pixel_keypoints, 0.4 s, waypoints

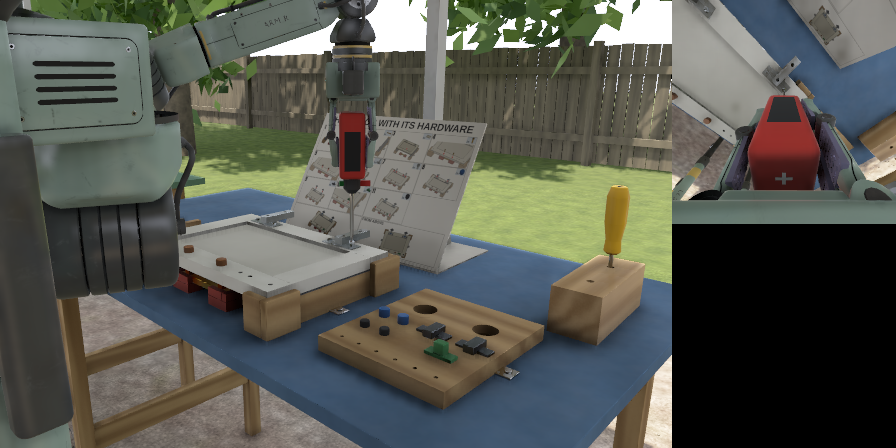R 26 -114 949, 0 97 26, 100 -1 1, 42. Base. Camera 360, 0 -97 -26

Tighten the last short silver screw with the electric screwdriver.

R515293503499403502530403502 B500500500
